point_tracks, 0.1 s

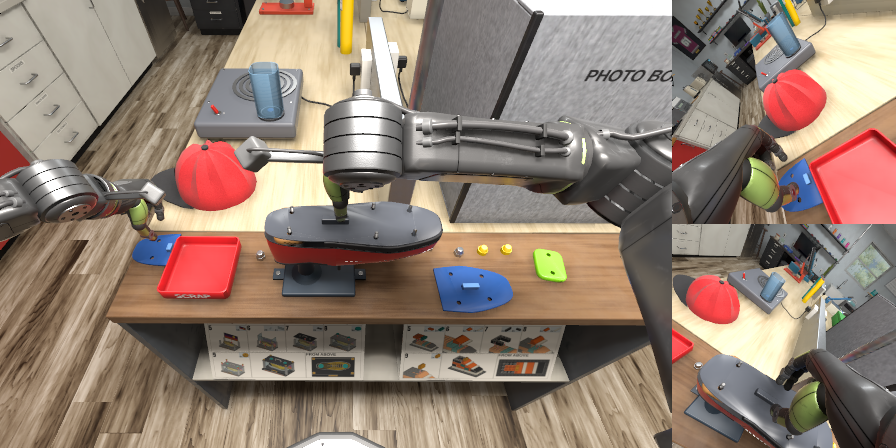R 6 -31 499, 0 61 79, -1 -79 61, 26, tips 14 26 124, 24 67 125, 6 67 125, -10 40 66, -22 39 60. L -347 1 636, -3 63 77, 5 77 -63, 20, tips 15 -23 124, 15 -71 126, 6 -43 74, -10 -40 66, -21 -39 60. Base. Head 0 50. Camera 1393, 0 -64 -77
0: (340.2, 137.7, 0.404)
1: (339.3, 214.3, 0.485)
2: (338.8, 191.2, 0.513)
3: (0.014, 0.026, 0.124)
4: (0.024, 0.067, 0.125)
5: (0.006, 0.067, 0.125)
6: (-0.010, 0.040, 0.066)
7: (-0.022, 0.039, 0.060)
10: (125.9, 177.5, 0.543)
11: (151.6, 231.8, 0.623)
12: (157.6, 215.9, 0.648)
13: (0.015, -0.023, 0.124)
14: (0.015, -0.071, 0.126)
15: (0.006, -0.043, 0.074)
16: (-0.010, -0.040, 0.066)
17: (-0.021, -0.039, 0.060)
base: (0.000, 0.000, 0.000)
head: (-0.001, 0.872)

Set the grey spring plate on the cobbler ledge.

0: (339.2, 144.9, 0.411)
1: (338.5, 219.3, 0.492)
2: (338.1, 196.2, 0.520)
6: (-0.010, 0.041, 0.066)
7: (-0.021, 0.039, 0.059)
10: (125.9, 177.5, 0.543)
11: (151.6, 231.8, 0.623)
12: (157.6, 215.8, 0.649)
17: (-0.021, -0.039, 0.059)
